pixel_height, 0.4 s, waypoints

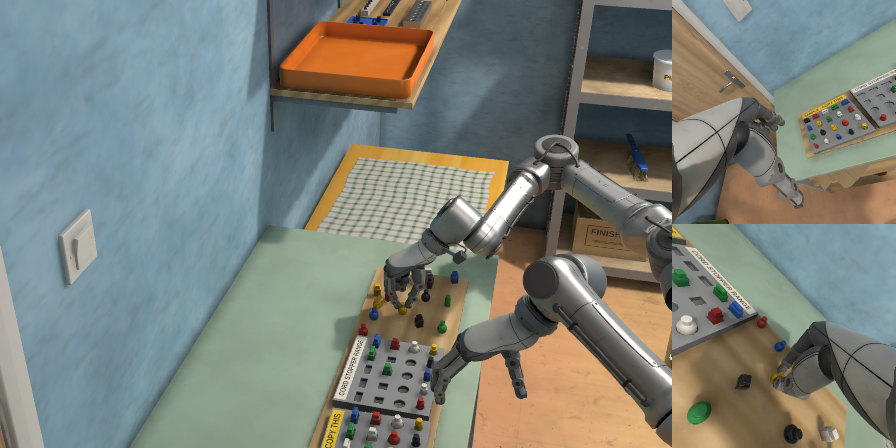R 153 1124 1593, 0 100 0, -100 0 -3, 0, tips 17 39 134, 18 61 136, 7 47 77, -11 43 69. L 224 886 1034, 0 100 0, 100 0 -2, 104, tips 9 10 133, 25 -112 135, 6 -113 135, -11 -113 131. Base. Camera 1164, 0 50 86, 100 -1 0

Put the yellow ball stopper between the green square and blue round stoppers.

R402289078500499500500t501512496i502489497m500500496r500501495 L479386279500500500500 B500500500
